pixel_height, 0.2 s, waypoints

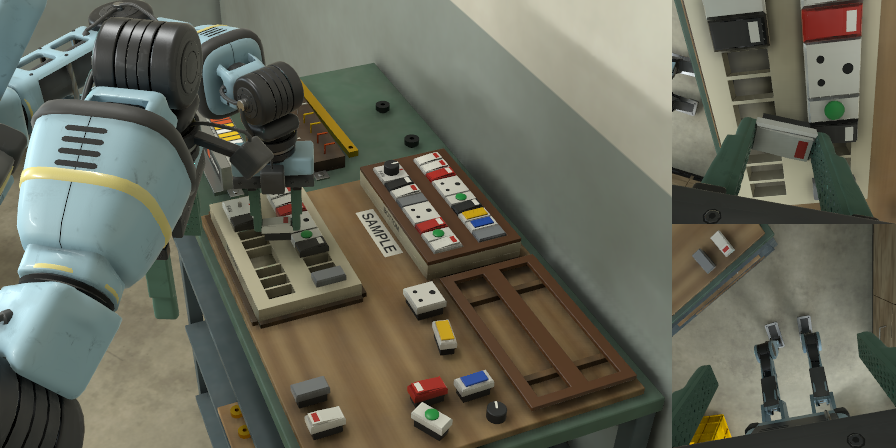R -156 575 701, 0 100 0, -7 0 -100, 110. L -98 841 1116, 0 100 0, 100 0 2, 44. Base. Camera 934, -1 60 80, 100 2 0

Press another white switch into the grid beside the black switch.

R177261359500500500500 L257209093500474501490 B500500500
